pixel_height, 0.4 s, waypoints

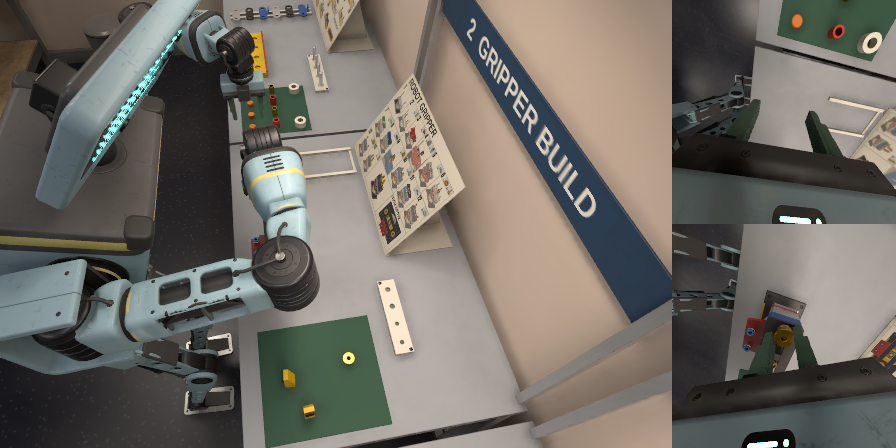R -130 814 617, 0 100 0, 74 0 67, 26. L -226 801 938, 1 100 0, 98 -1 18, 64. Base. Camera 971, 2 82 57, 100 -3 0

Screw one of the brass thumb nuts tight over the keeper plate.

R272206157500512500515 L247113169 B500500500
